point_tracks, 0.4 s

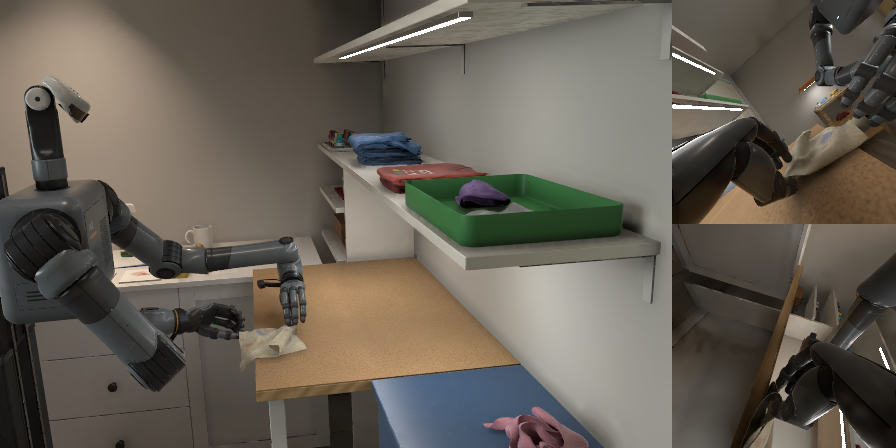R -260 279 1593, 95 32 -2, 15 -37 92, 18, tips 16 29 124, 25 64 124, 6 64 125, -14 64 121. L -119 257 1621, 12 89 -45, -8 46 89, 21, tips 17 -28 124, 25 -65 125, 6 -66 124, -14 -65 121. Base. Camera 1463, -4 -97 -22
0: (191.3, 315.4, 1.595)
1: (232.6, 334.4, 1.575)
2: (237.0, 326.6, 1.610)
3: (0.016, 0.029, 0.124)
4: (0.025, 0.064, 0.124)
5: (0.006, 0.064, 0.125)
6: (-0.014, 0.064, 0.121)
10: (285.8, 278.4, 1.674)
11: (289.7, 322.9, 1.639)
12: (289.9, 318.0, 1.603)
13: (0.017, -0.028, 0.124)
14: (0.025, -0.065, 0.125)
15: (0.006, -0.066, 0.124)
16: (-0.014, -0.065, 0.121)
base: (0.000, 0.000, 0.000)

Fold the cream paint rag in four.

0: (181.3, 315.9, 1.590)
1: (222.6, 335.0, 1.570)
2: (227.2, 327.2, 1.605)
3: (0.017, 0.029, 0.124)
5: (0.006, 0.065, 0.124)
10: (288.0, 265.9, 1.668)
11: (291.4, 310.9, 1.647)
12: (291.9, 307.6, 1.609)
13: (0.017, -0.027, 0.123)
14: (0.025, -0.066, 0.125)
15: (0.006, -0.066, 0.125)
16: (-0.015, -0.065, 0.121)
